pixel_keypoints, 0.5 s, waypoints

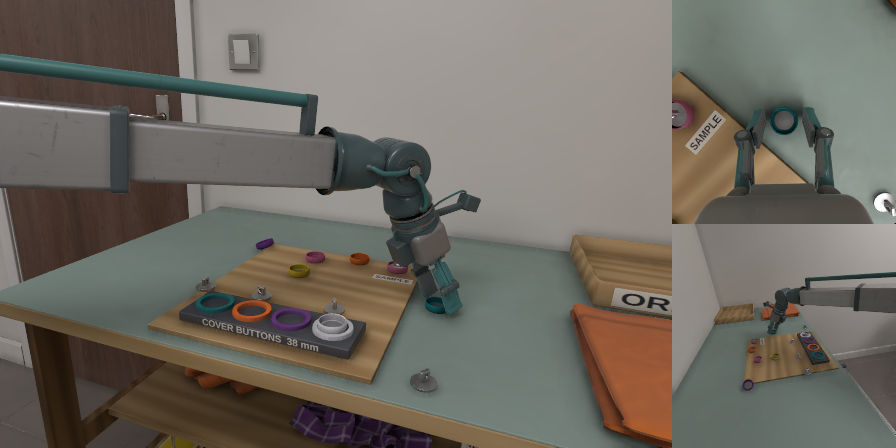R 161 110 682, 36 83 44, 42 28 -87, 48. Camera 320, 3 -96 -28

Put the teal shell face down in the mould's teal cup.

R581511500592594491613616510
